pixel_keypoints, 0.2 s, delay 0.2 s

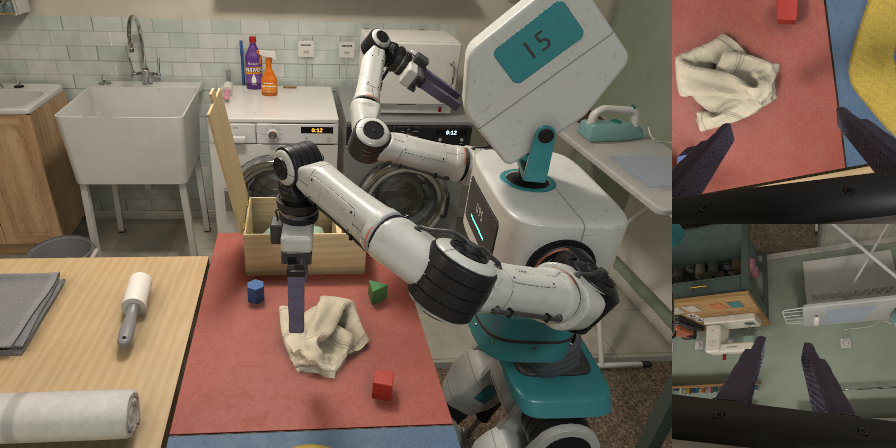R 318 -332 1400, 84 49 25, 15 -64 76, 45. L -65 132 920, -3 87 50, 0 50 -87, 128. Base. Camera 773, 3 -87 -50

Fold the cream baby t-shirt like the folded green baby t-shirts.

R573264488616296471617277470 L462524500
